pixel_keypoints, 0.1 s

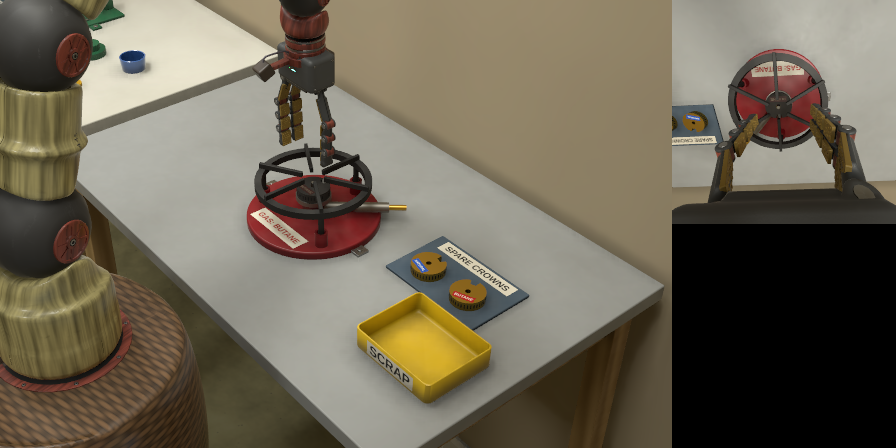R -46 -133 1682, 1 80 60, -62 -46 63, 85. Camera 1043, 0 -80 -60

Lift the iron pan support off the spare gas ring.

R471319514491431514454391513
